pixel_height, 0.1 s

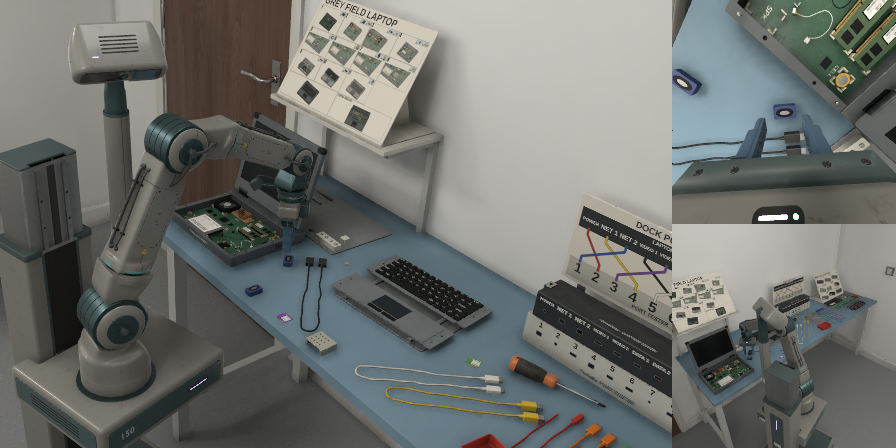R -41 950 1615, 0 100 0, 8 0 100, 46. Base. Camera 1013, 4 48 87, 100 -8 0

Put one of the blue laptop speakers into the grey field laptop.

R288244054500500499500 B500500500
